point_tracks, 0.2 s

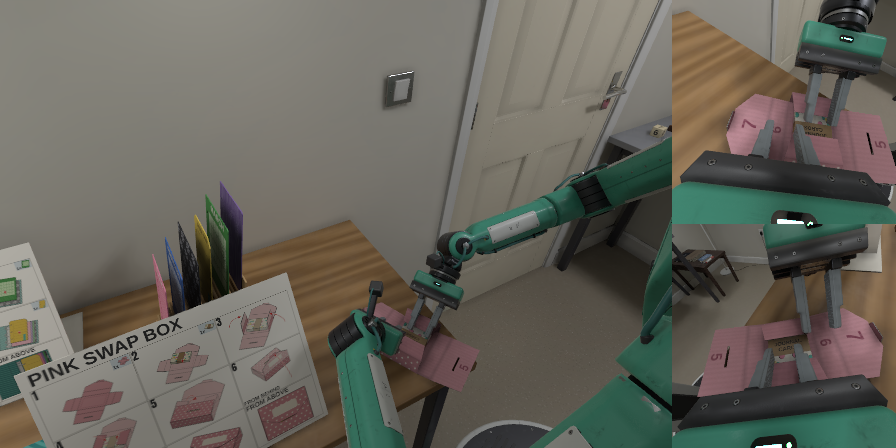R 191 238 900, -44 89 -14, -83 -34 44, 30. L 120 231 893, 43 12 90, 83 35 -44, 30. Base. Camera 781, -1 -78 -62
0: (440.0, 279.6, 0.916)
1: (429.0, 332.6, 0.889)
2: (408.9, 322.6, 0.911)
10: (369.7, 331.7, 0.786)
11: (398.2, 330.3, 0.882)
12: (378.6, 320.1, 0.905)
base: (0.000, 0.000, 0.000)

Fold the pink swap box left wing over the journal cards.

0: (439.8, 281.0, 0.921)
1: (429.1, 333.8, 0.895)
2: (409.1, 323.9, 0.917)
10: (370.5, 332.9, 0.797)
11: (399.4, 329.2, 0.893)
12: (380.0, 319.3, 0.915)
